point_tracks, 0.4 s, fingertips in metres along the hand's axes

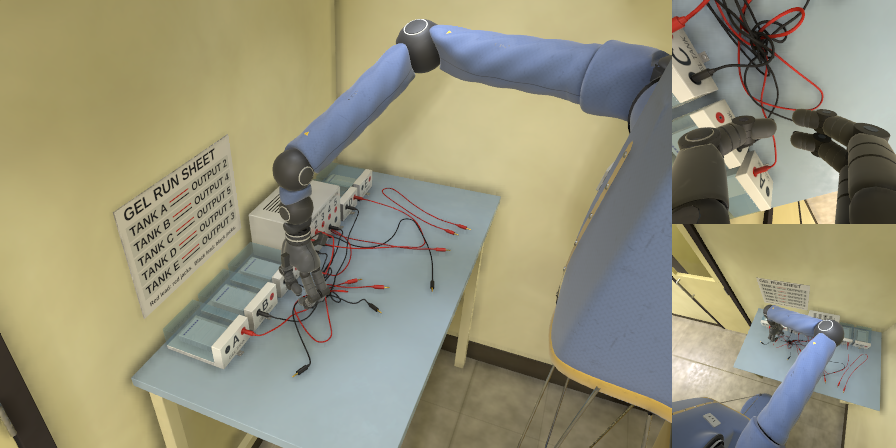R -83 184 1376, 2 84 55, 65 40 -64, 17, tips 0 -20 159, 15 19 160, -15 19 160. Base. Camera 1016, -2 -83 -55
0: (299.1, 257.8, 1.311)
1: (297.4, 292.7, 1.388)
2: (306.5, 299.9, 1.364)
3 thumb: (0.000, -0.020, 0.159)
4 index: (0.015, 0.019, 0.160)
5 middle: (-0.015, 0.019, 0.160)
base: (0.000, 0.000, 0.000)

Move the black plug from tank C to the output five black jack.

0: (291.3, 235.9, 1.370)
1: (294.3, 269.2, 1.451)
2: (294.5, 278.2, 1.420)
3 thumb: (0.000, -0.020, 0.158)
